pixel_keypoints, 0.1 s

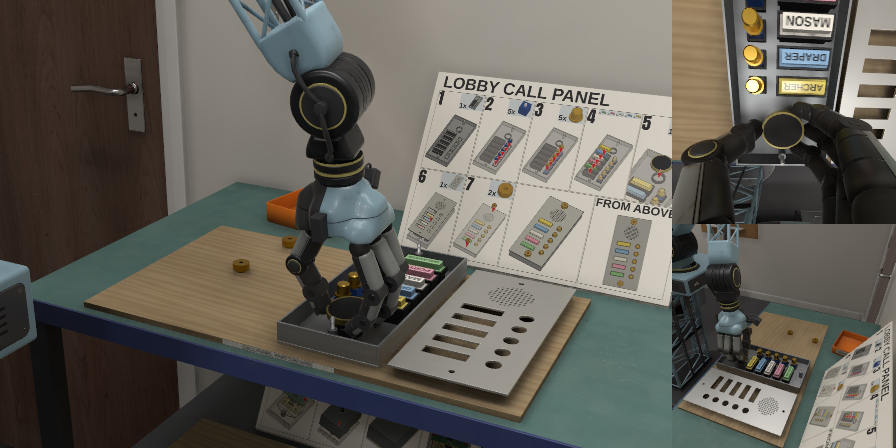R 17 102 1162, 7 90 44, 88 15 -45, 52, tips 0 -40 176, 30 19 178, 0 35 178, -30 20 178. Camera 557, 1 -94 -35

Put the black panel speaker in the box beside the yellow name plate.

R506494500493615497533627503t500510498i500495498m500495499r500495498
